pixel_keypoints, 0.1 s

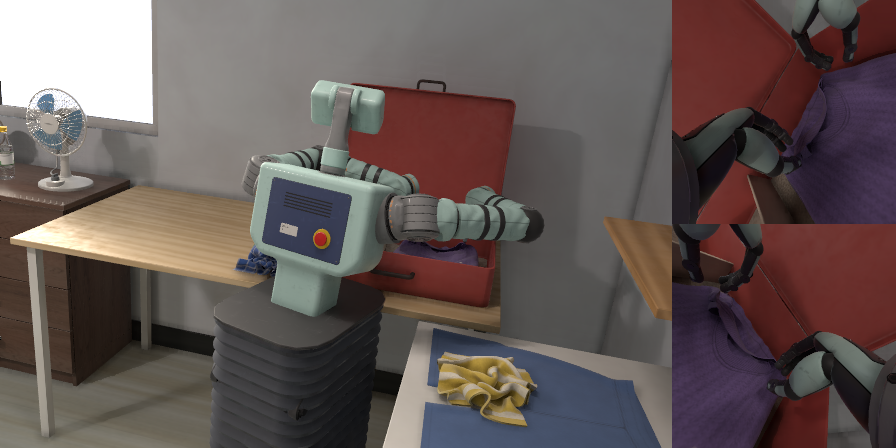R 419 43 2013, -4 90 44, 4 -44 90, 16, tips 13 25 104, 17 54 105, 3 54 105. L 275 19 2044, -4 90 44, -62 32 -72, 17, tips 13 -24 105, 18 -54 105, 3 -54 105. Base. Camera 748, 8 -95 -31

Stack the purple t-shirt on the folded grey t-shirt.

R630475498625528500625522496t500502500i500496500m500496500 L585466497579517499584513496t500495500i500504500m500505500 B500500500
